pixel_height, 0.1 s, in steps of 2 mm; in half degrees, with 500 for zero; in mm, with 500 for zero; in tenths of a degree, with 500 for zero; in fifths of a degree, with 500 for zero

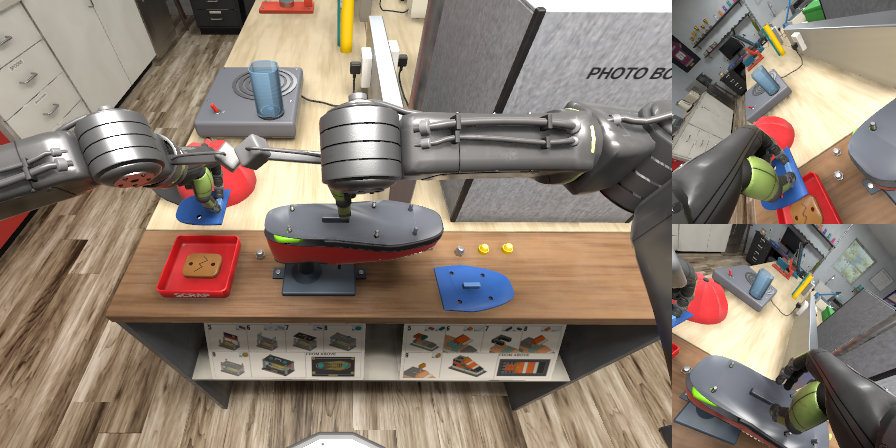R 15 358 344, 1 100 7, 8 -8 99, 27, tips 15 26 124, 24 68 126, 6 68 125, -10 42 61, -21 40 56. L -202 403 386, 1 100 3, -1 3 -100, 3, tips 16 -37 124, 16 -64 125, 7 -45 62, -10 -43 56, -22 -42 51. Base. Head 0 50. Camera 1389, 0 77 64, 100 0 0

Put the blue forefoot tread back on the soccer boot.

R384197522499497500499t500500500i500500500m500500500r500498503l500500503 L240189510499499503498t501483493i502517494m500501501r500501500l501501501 B500500500
